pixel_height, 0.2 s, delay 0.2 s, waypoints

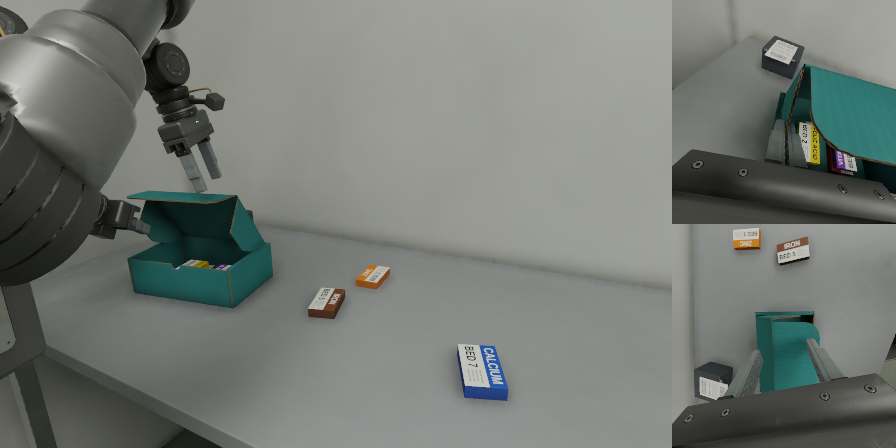R -252 157 833, 24 96 12, -14 15 -98, 62. L -421 269 893, 29 56 78, 94 -2 -34, 2. Base. Camera 403, -1 29 96, 100 4 0

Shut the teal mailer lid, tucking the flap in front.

R185187226490525528500 L142228134499500500498 B500500500
